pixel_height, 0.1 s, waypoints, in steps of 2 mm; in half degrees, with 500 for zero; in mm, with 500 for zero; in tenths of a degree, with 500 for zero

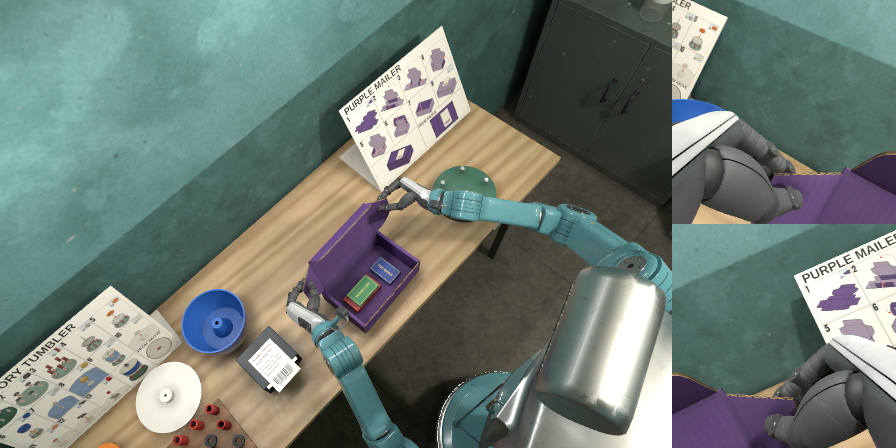R -6 1088 605, -87 43 -23, -25 0 97, 0, tips 14 40 123, 20 53 126, 4 53 124. L -194 1085 390, 6 43 90, 100 0 -7, 0, tips 14 -42 124, 21 -55 126, 4 -55 125. Base. Camera 2067, -10 89 45, 99 11 0

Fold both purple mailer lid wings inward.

R378208490499527501500t501509497i500490496m500497499 L312281492500474499501t502490496i499511496m500505498 B500500500
